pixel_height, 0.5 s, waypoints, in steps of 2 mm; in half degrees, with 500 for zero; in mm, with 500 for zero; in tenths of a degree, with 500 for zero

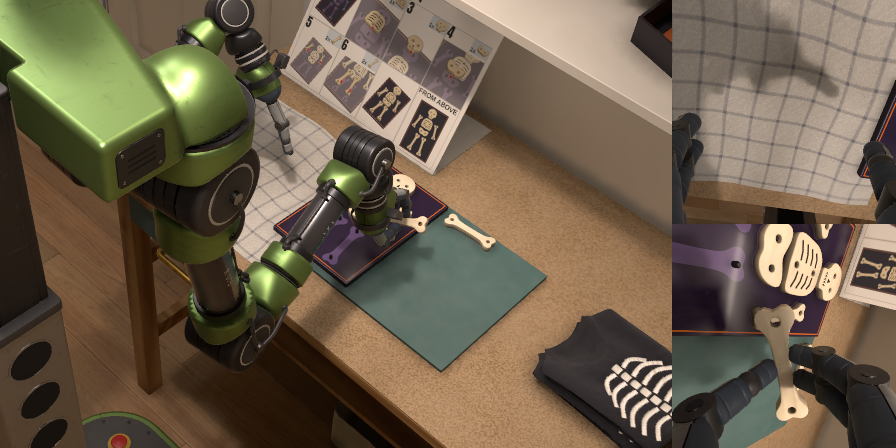R 205 1350 1261, 42 75 51, 23 -64 74, 8, tips 0 -13 145, 12 12 146, -12 13 146. L -49 1335 1460, 0 100 0, 78 0 -62, 126, tips 0 75 145, 12 -74 147, -12 -74 147. Base. Camera 2248, 5 73 68, 100 -7 0

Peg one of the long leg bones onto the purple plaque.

R389218449516523518492t500512496i500490496m500490496 B500500500
